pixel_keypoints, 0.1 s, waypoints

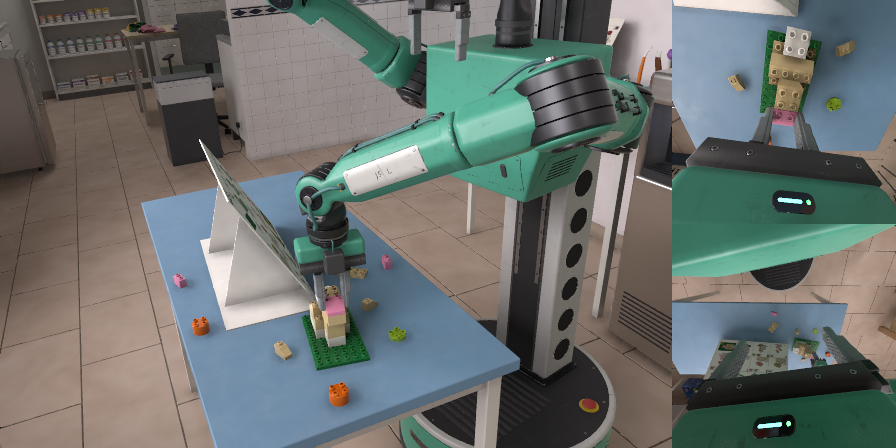R 190 -326 1066, 6 90 43, 56 33 -76, 110. L -4 132 982, 7 90 43, 97 -16 17, 30. Base. Camera 645, -6 -90 -43

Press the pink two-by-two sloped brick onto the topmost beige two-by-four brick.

R600142499 L492525503503615499492618505 B500499500
